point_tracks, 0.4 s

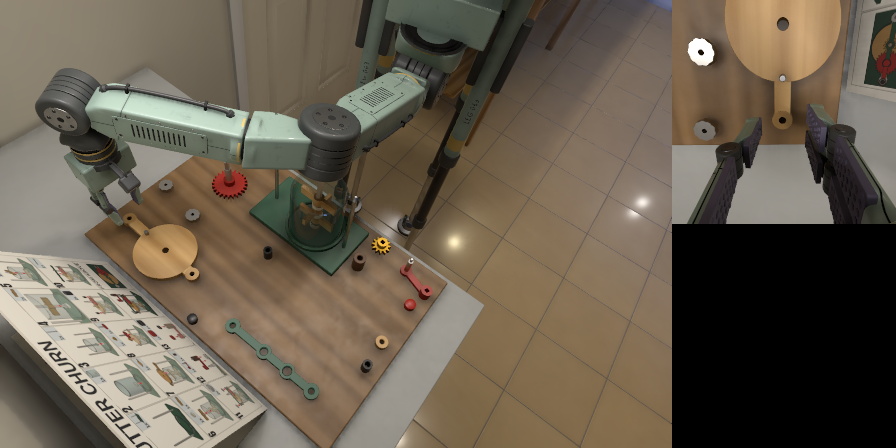R -395 -38 821, -11 54 84, -62 62 -48, 41. Base. Camera 807, 11 -54 -84
0: (101.0, 160.3, 0.721)
1: (136.4, 193.2, 0.835)
2: (108.6, 212.6, 0.806)
base: (0.000, 0.000, 0.000)

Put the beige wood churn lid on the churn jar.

0: (113.1, 178.2, 0.754)
1: (145.2, 207.7, 0.868)
2: (118.6, 226.7, 0.839)
